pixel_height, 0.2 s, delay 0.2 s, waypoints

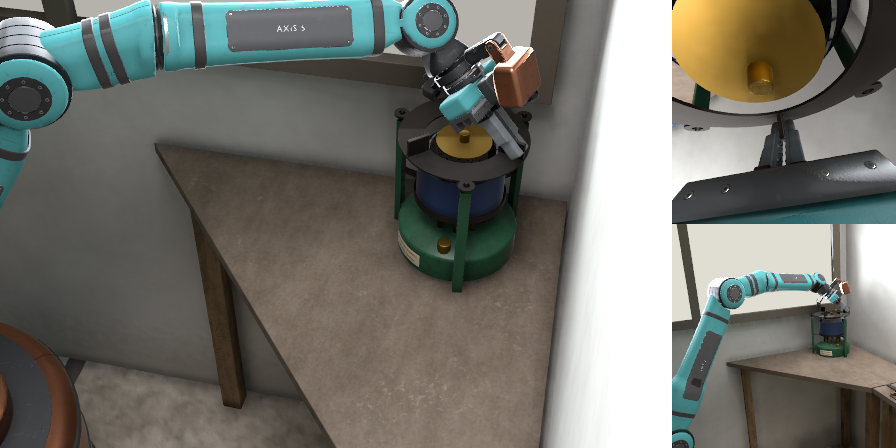R 240 945 1127, 60 69 -40, 55 0 83, 6. Camera 1184, -2 70 72, 100 2 0

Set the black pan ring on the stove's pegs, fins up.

R514151231500500501494
